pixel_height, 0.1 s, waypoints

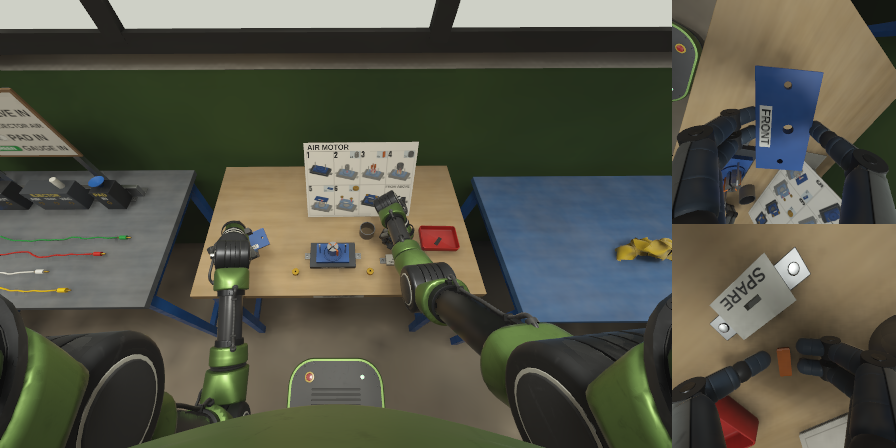R 228 918 468, 0 100 0, -86 0 52, 24, tips 0 -22 130, 12 20 130, -12 20 130. L -281 755 395, -5 95 32, -42 -31 85, 53, tips 0 35 145, 12 -35 146, -12 -35 146. Base. Head 0 58. Camera 927, 0 85 53, 100 0 0

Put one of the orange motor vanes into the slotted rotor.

R393246002500499501499t500500500i500500499m500499499 L247242173500500500485t500480495i500519496m500518497 B500500500 E497500
